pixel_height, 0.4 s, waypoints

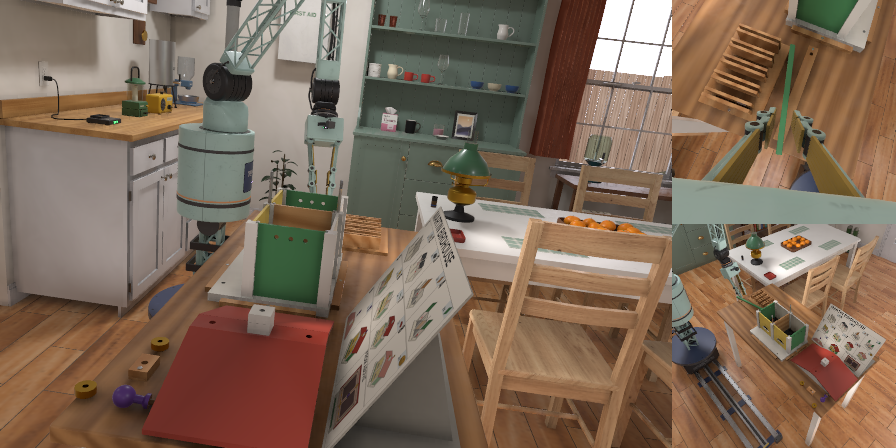R -4 388 1668, 7 91 -42, -99 0 -15, 32. Base. Camera 496, 3 28 96, 99 -11 0

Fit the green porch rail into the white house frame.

R319209053500500501500 B500500500
